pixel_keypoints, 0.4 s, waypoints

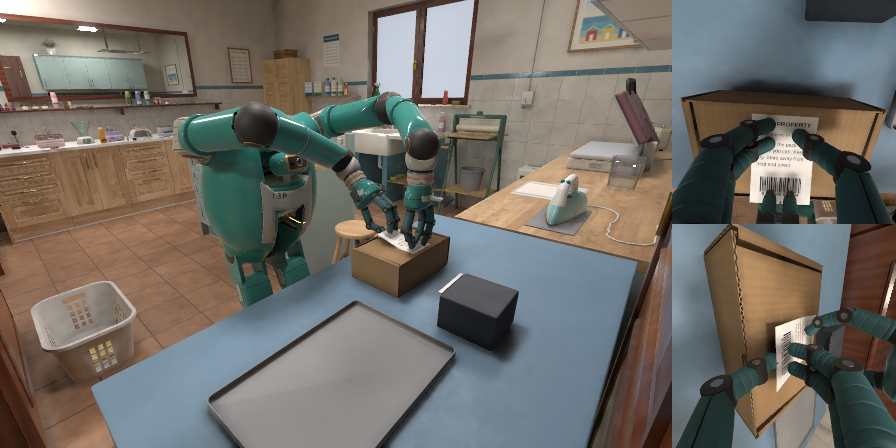R 139 13 895, 52 82 -24, 50 -52 -69, 9, tips 0 -14 145, 12 12 146, -12 11 145. L 199 41 840, 2 93 36, -71 27 -65, 17, tips 0 18 145, 12 -17 147, -12 -17 147. Base. Camera 447, -2 -93 -36

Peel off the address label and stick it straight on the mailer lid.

R536444469547509502557504494t500500500i500501500m500503501 L582457502573529500584522505t500503501i500500500m500498501 B500500500
